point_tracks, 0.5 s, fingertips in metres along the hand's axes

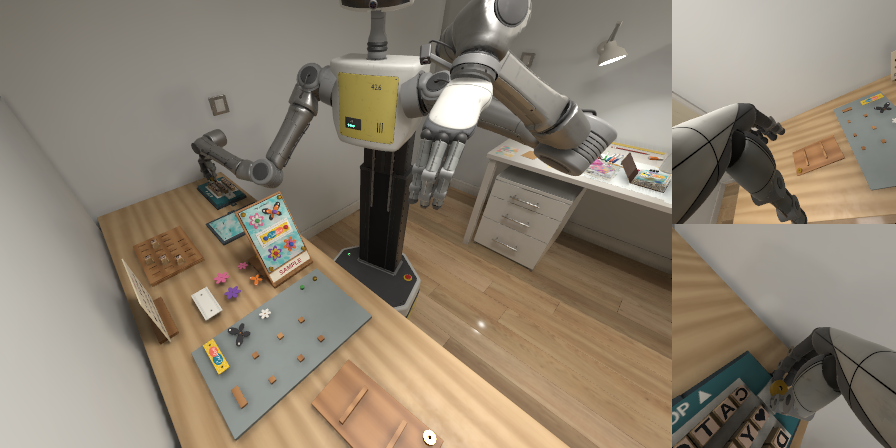R -614 -232 1383, 4 78 63, -84 -31 44, 20, tips 15 32 135, 26 67 136, 7 68 136, -10 43 71. L 158 -75 462, 4 78 63, 52 -55 65, 104, tips 9 10 133, 25 -112 135, 7 -113 135, -11 -113 131. Base. Camera 712, -4 -78 -63
0: (202.3, 153.3, 1.307)
1: (213.2, 177.0, 1.374)
2: (208.0, 175.1, 1.391)
3 thumb: (0.015, 0.032, 0.135)
4 index: (0.026, 0.067, 0.136)
5 middle: (0.007, 0.068, 0.136)
6 ring: (-0.010, 0.043, 0.071)
10: (445.8, 101.4, 0.386)
11: (441.1, 162.2, 0.502)
12: (418.4, 196.2, 0.422)
13 thumb: (0.009, 0.010, 0.133)
14 index: (0.025, -0.112, 0.135)
15 middle: (0.007, -0.113, 0.135)
16 ring: (-0.011, -0.113, 0.131)
base: (0.000, 0.000, 0.000)

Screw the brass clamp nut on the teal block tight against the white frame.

0: (202.4, 153.7, 1.308)
1: (210.6, 177.3, 1.376)
2: (210.8, 175.3, 1.392)
3 thumb: (0.017, 0.053, 0.128)
4 index: (0.024, 0.057, 0.132)
5 middle: (0.006, 0.058, 0.131)
6 ring: (-0.010, 0.043, 0.066)
10: (445.8, 101.3, 0.387)
11: (441.1, 162.2, 0.502)
12: (418.4, 196.0, 0.422)
